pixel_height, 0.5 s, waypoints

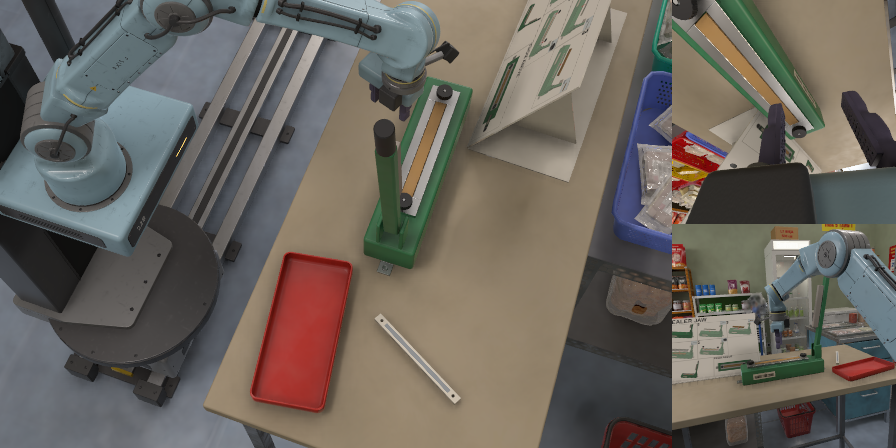R 74 1163 808, 0 100 0, -76 0 65, 49. Base. Camera 1329, -3 89 46, 100 3 0

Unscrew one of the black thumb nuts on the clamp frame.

R453075155501551500495 B500500500
